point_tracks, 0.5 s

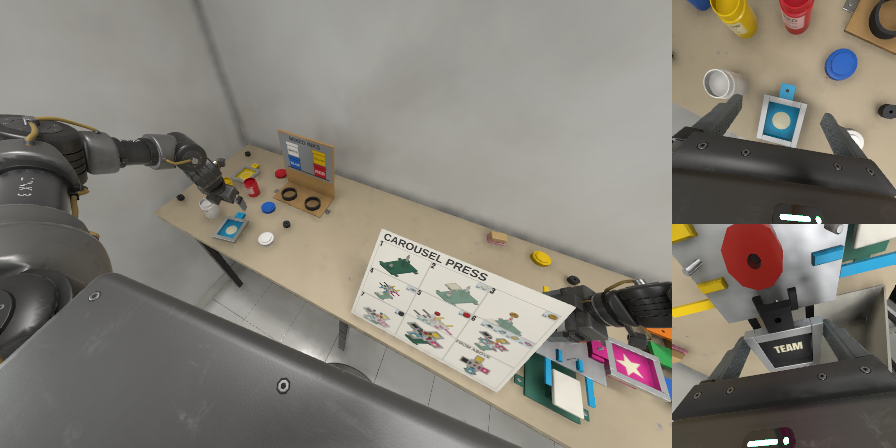R 537 246 594, -31 45 84, -48 69 -55, 99. L -398 -82 833, -10 31 95, 95 33 -1, 110. Base. Head 20 52. Camera 727, 0 -62 -78
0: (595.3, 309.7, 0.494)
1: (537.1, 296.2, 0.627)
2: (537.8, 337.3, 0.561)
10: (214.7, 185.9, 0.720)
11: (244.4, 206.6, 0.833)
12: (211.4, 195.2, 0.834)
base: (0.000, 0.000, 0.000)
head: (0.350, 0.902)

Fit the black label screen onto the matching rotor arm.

0: (592.6, 310.5, 0.499)
1: (535.5, 298.3, 0.630)
2: (535.9, 335.9, 0.570)
10: (214.7, 185.9, 0.720)
11: (244.3, 206.6, 0.833)
12: (211.4, 195.2, 0.834)
head: (0.348, 0.902)
